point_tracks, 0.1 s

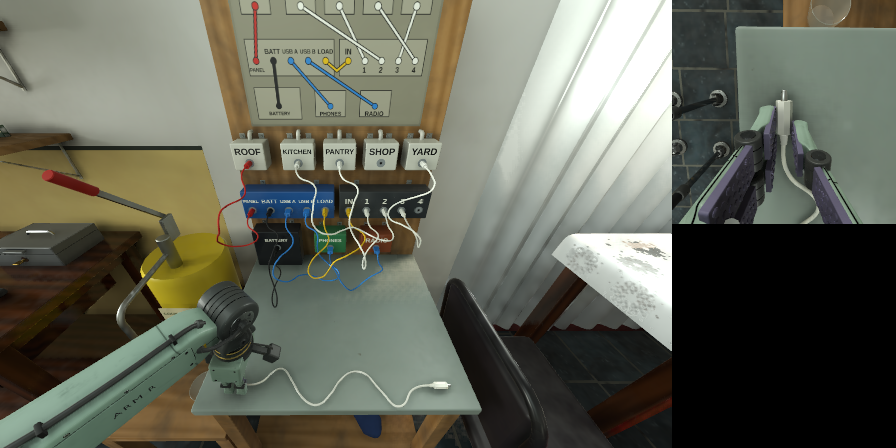R -213 339 485, -17 83 53, -1 -54 84, 13. Base. Head 0 33. Camera 578, 0 -84 -54
0: (233.1, 350.5, 0.421)
1: (234.0, 388.6, 0.471)
2: (239.4, 371.6, 0.499)
base: (0.000, 0.000, 0.000)
head: (0.000, 0.570)

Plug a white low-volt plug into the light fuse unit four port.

0: (242.4, 339.1, 0.410)
1: (243.3, 375.8, 0.465)
2: (246.5, 365.5, 0.482)
head: (0.001, 0.570)
